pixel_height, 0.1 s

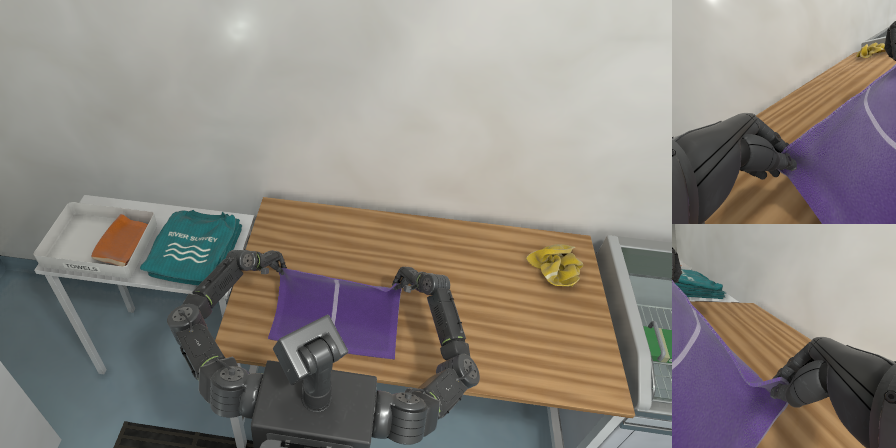R 255 1511 1174, -40 91 8, -20 -18 96, 0, tips 12 30 105, 18 43 106, 3 40 106, -11 38 102, -23 40 92. L -138 1512 1226, 41 91 -3, -46 17 -87, 0, tips 13 -35 106, 18 -46 106, 4 -44 107, -10 -38 102, -23 -40 92. Base. Camera 1651, 2 72 69, 100 -3 0

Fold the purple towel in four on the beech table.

R395287140500500500500t505535482i498480490m501489494r500500500l500501500 L281273139t504463480i497522489m500514492r500500500l500500500 B500500500
